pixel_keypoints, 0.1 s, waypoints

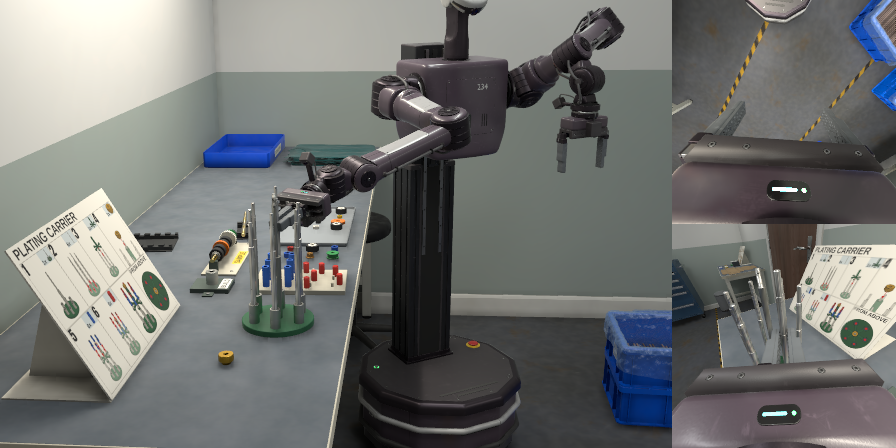R -118 0 1650, -51 44 -74, -85 -14 50, 10. L 606 -146 1993, 1 96 28, 91 -13 40, 110. Base. Camera 659, -1 -96 -28

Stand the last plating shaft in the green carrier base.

R473467501446504503438503500 L746339500762407500721415500 B500500500
